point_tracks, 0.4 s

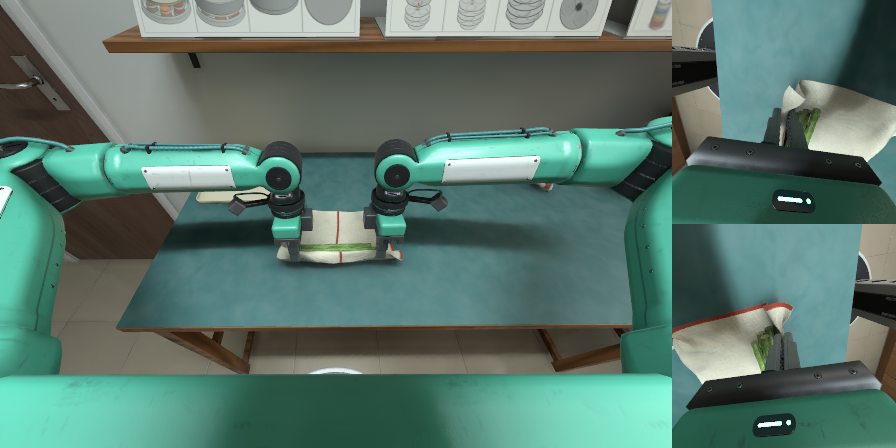R 101 61 539, 0 78 63, 3 63 -78, 3. L -91 66 535, 1 78 63, -2 -63 78, 11. Base. Head 0 50. Camera 1288, 0 -64 -77
0: (387.0, 206.5, 0.463)
1: (378.7, 246.5, 0.548)
2: (380.4, 253.7, 0.530)
10: (287.3, 208.9, 0.459)
11: (295.5, 247.5, 0.547)
12: (294.0, 257.4, 0.523)
base: (0.000, 0.000, 0.000)
head: (-0.002, 0.874)

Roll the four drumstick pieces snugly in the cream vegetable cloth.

0: (385.1, 195.7, 0.480)
1: (378.1, 239.2, 0.557)
2: (380.1, 246.3, 0.535)
10: (288.5, 197.5, 0.475)
11: (295.6, 240.9, 0.553)
12: (294.4, 247.9, 0.532)
head: (-0.002, 0.871)
